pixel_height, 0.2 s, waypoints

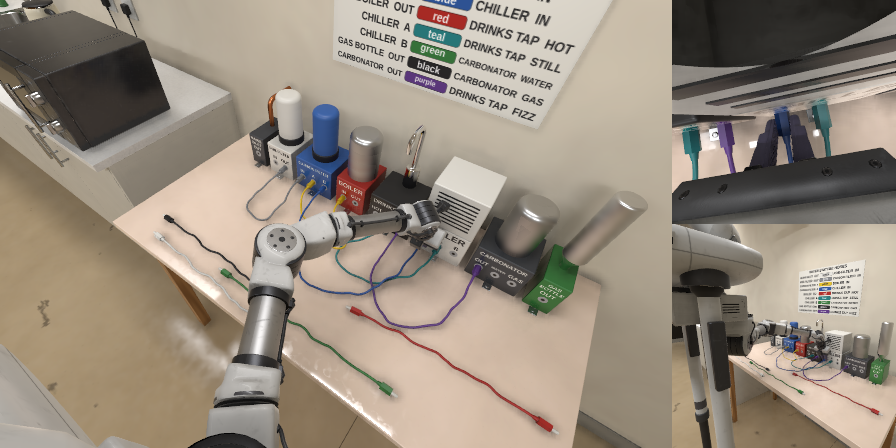R 284 771 592, 26 90 36, 83 -1 -56, 17. Base. Camera 829, 3 76 65, 100 -3 0

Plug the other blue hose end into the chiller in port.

R421240058500500500511 B500500500
